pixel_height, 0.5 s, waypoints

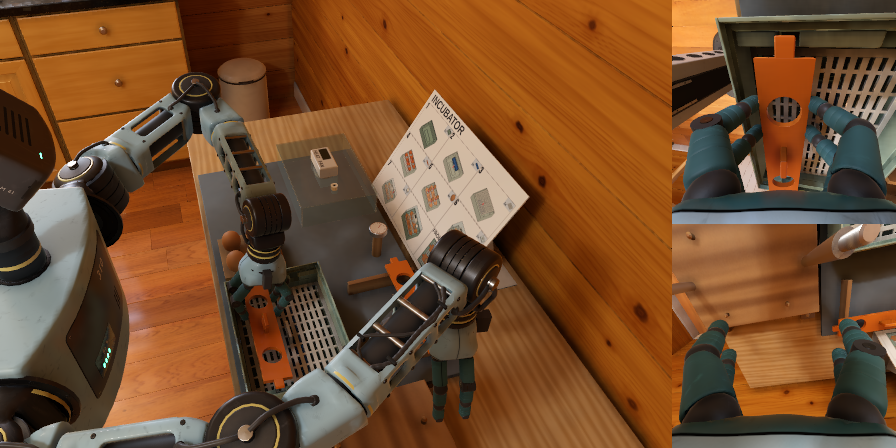R 153 699 446, 0 100 0, -12 0 99, 112, tips 19 -66 131, 19 66 131, -19 66 131, -19 -66 131. L -145 837 675, -14 99 -9, 95 16 28, 44, tips 19 30 130, 19 -30 131, -19 -30 131, -19 30 131. Base. Camera 925, 0 68 74, 100 0 0

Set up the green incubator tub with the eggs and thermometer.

R438369226500500500500 L259307077500500500485t500485496i500527492m500527492r500474492 B500500500
